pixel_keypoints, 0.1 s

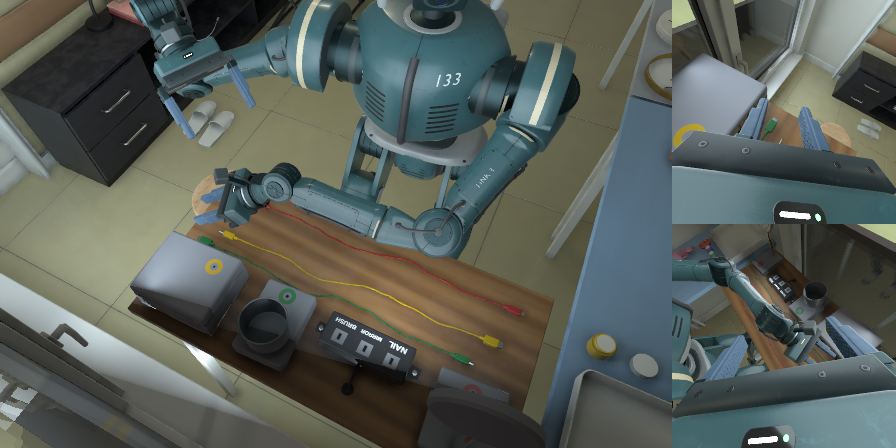R -202 -188 839, 49 85 19, -79 52 -31, 110. L -276 -32 1012, -84 22 49, 10 -83 55, 44. Base. Camera 936, -3 -55 -83

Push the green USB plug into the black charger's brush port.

R347244500416314500351364500 L407457502365461495360499495 B500500500
